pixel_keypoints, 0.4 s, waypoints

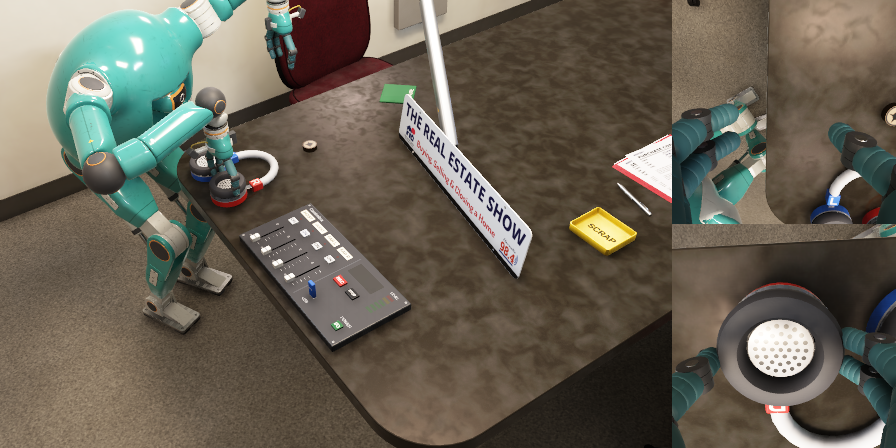R -281 -112 1908, 6 74 66, -55 -53 65, 85, tips 0 -55 145, 12 47 146, -12 47 146. L -149 -470 2113, 5 74 67, 54 54 -64, 66, tips 0 42 145, 12 -41 147, -12 -41 147. Base. Camera 1215, -5 -75 -66

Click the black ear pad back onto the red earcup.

R384382503399451506383425501t500550489i500461491m500461492 L443194500456262499439242501t500500500i500500500m500500500 B500500500
